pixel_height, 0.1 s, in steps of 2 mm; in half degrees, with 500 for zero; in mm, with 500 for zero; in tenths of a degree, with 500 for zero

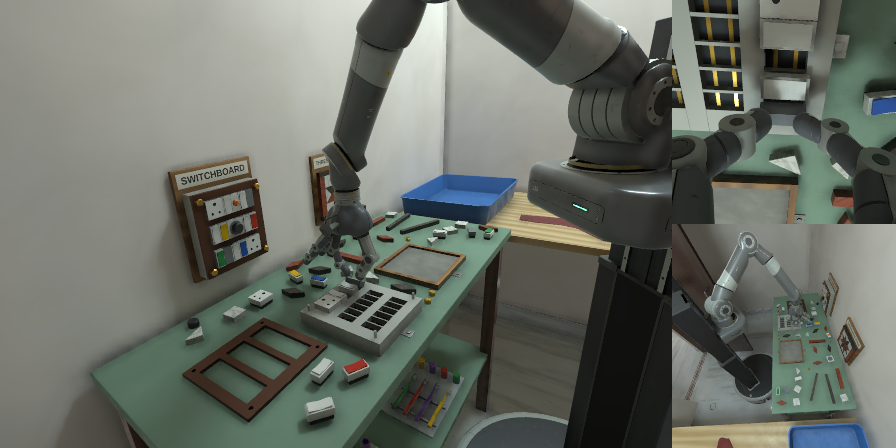R 11 391 769, 0 100 0, -79 0 62, 17, tips 0 -23 175, 30 124 158, 0 18 176, -30 124 157. Base. Camera 1291, -2 33 94, 100 8 0

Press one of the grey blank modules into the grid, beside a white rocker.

R351269449500500500483t500516494i500498502m500479491r500498502 B500500500
